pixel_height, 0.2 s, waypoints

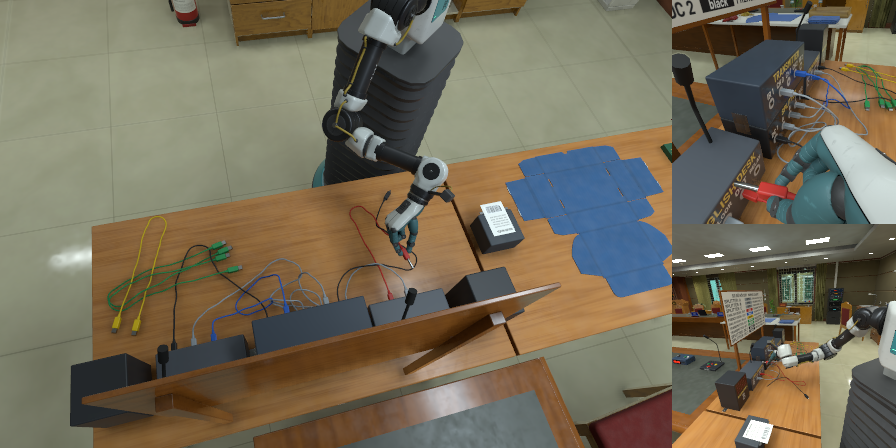R 272 1038 451, 21 78 -59, -94 0 -33, 2, tips 15 35 125, 16 59 126, 6 45 62, -10 43 56, -22 42 50. Base. Camera 1231, 7 89 45, 100 -8 0

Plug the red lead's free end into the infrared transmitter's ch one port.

R404249193500500500498t500516494i503484495m500500500r500500500l500500500 B498497499
